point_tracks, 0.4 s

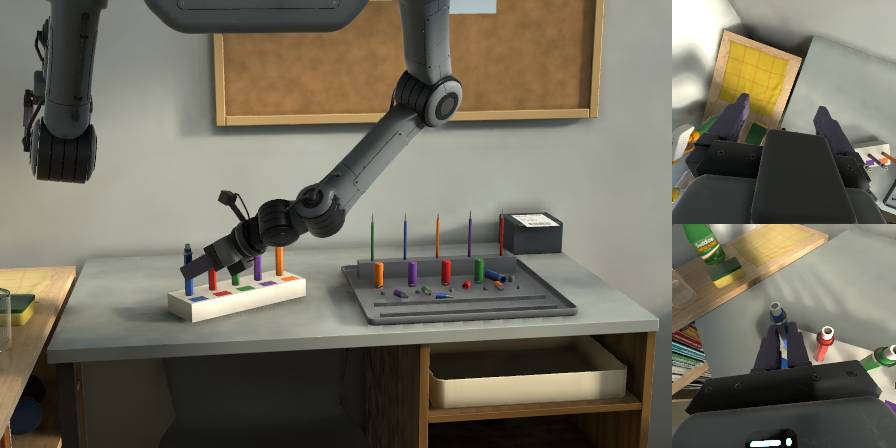R -269 87 1797, -80 42 42, 36 -21 91, 14. L -546 -178 1877, -23 79 57, 94 5 32, 94. Base. Camera 579, 0 -97 -23
0: (240.0, 242.8, 1.746)
1: (186.3, 271.6, 1.781)
2: (195.4, 267.1, 1.812)
10: (59.5, 78.1, 1.809)
11: (85.1, 134.2, 1.896)
12: (24.4, 129.6, 1.859)
base: (0.000, 0.000, 0.000)

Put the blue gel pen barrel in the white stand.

0: (240.5, 251.8, 1.750)
1: (187.9, 280.2, 1.788)
2: (195.7, 276.2, 1.814)
10: (59.7, 78.2, 1.809)
11: (85.3, 134.3, 1.896)
12: (24.6, 129.6, 1.859)
